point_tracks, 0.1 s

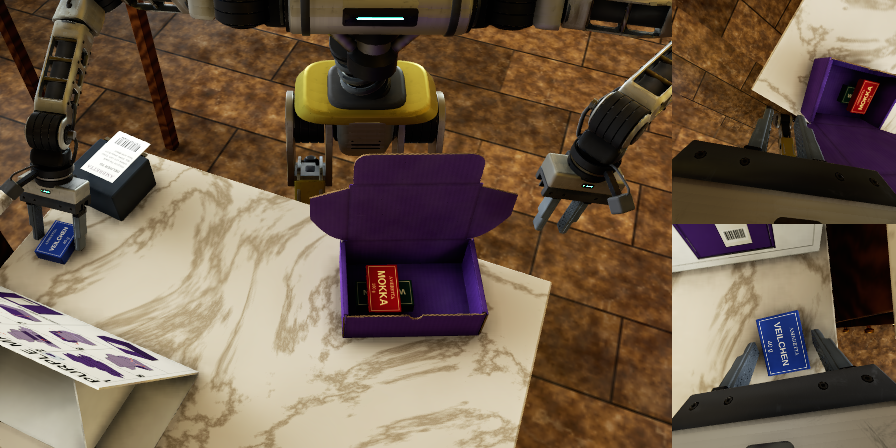R -509 25 1186, -13 86 49, -96 -23 15, 74. L 341 -2 1019, -19 66 73, -98 -12 -15, 30. Base. Camera 987, 2 -61 -80
0: (52.6, 177.9, 1.127)
1: (81.5, 242.4, 1.178)
2: (35.5, 230.4, 1.193)
10: (586.7, 166.7, 0.932)
11: (536.1, 219.9, 1.016)
12: (565.8, 223.6, 1.023)
base: (0.000, 0.000, 0.000)

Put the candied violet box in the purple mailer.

0: (52.6, 177.8, 1.127)
1: (80.8, 242.1, 1.179)
2: (36.3, 230.5, 1.193)
